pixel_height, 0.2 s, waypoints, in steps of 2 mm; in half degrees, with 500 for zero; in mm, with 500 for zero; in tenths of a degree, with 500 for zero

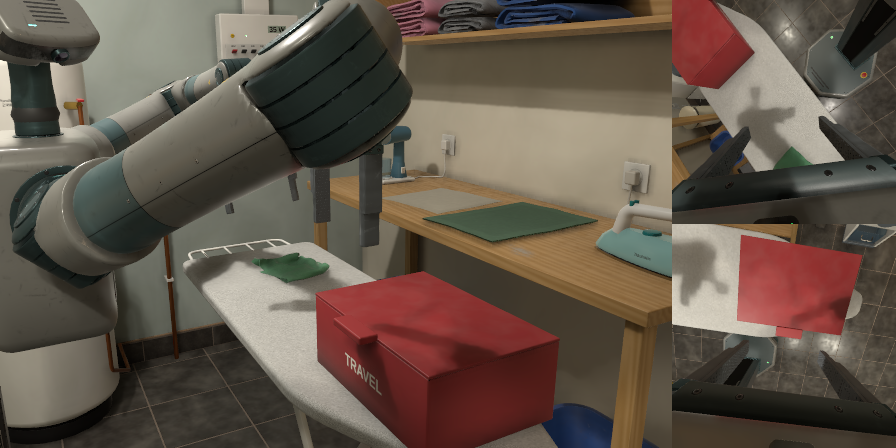R 8 211 797, 0 100 0, 46 0 -89, 128. L -156 267 1201, 18 96 -20, -98 19 4, 127. Base. Camera 1369, 0 25 97, 100 2 0

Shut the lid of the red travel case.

R343214586500500500500 L261201551 B500500500
